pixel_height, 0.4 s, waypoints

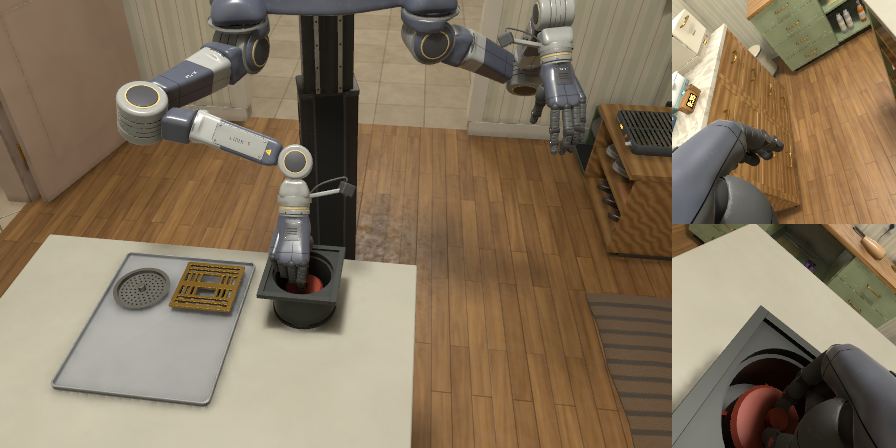R -74 830 805, 2 100 0, -10 0 -100, 6, tips 17 32 124, 16 61 125, 7 45 63, -10 43 56, -22 41 51. L 426 625 1023, 0 100 0, -13 0 99, 96, tips 15 12 123, 21 -106 124, 4 -106 125, -13 -107 122, -28 -104 102. Base. Camera 904, -1 65 76, 100 1 0

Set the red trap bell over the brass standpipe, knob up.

R301280075500500500501t500498500i500502500m500500500r500499500l501500500 L544132280 B500500500
